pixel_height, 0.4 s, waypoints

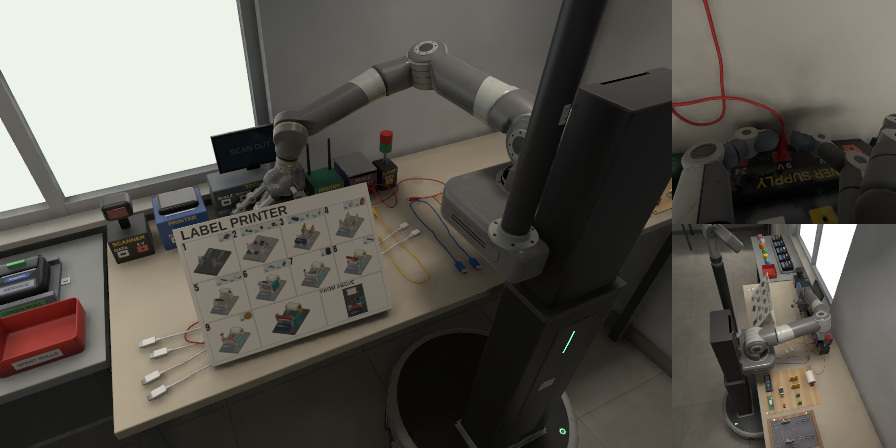R -181 783 996, -19 98 -7, -89 -21 -40, 13, tips 0 -19 157, 30 125 157, 0 17 160, -30 127 154. Base. Camera 816, -1 63 78, 100 2 0

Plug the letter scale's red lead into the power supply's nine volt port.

R279206083500500499517t500491501i500500500m500508500r500499501 B500500500
